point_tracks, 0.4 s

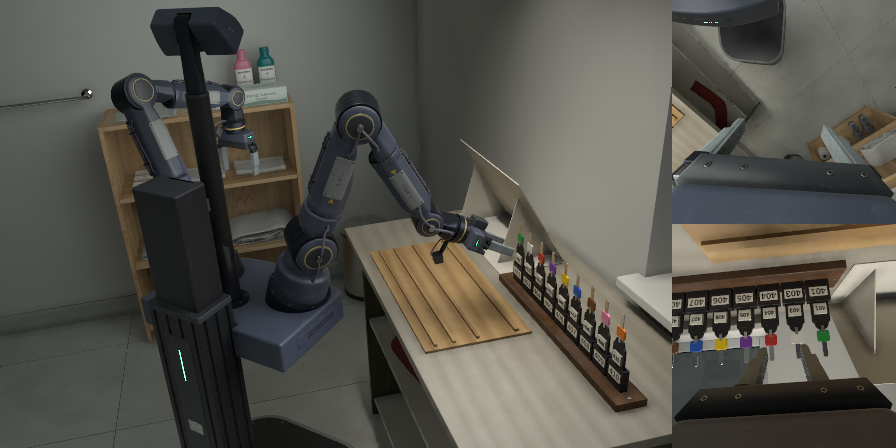R 411 54 1619, 89 30 34, -20 -40 89, 46. L -292 -170 2019, 8 90 42, -84 -17 52, 110. Base. Camera 955, -8 -90 -43
0: (462.2, 230.4, 1.578)
1: (508.5, 250.9, 1.590)
2: (496.9, 239.3, 1.648)
10: (234.0, 129.8, 1.969)
11: (223.7, 164.8, 2.053)
12: (256.1, 170.3, 1.986)
base: (0.000, 0.000, 0.000)

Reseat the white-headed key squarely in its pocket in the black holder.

0: (470.2, 244.1, 1.622)
1: (515.8, 263.0, 1.631)
2: (504.5, 251.2, 1.690)
10: (234.1, 129.8, 1.969)
11: (223.8, 164.8, 2.053)
12: (256.2, 170.3, 1.986)
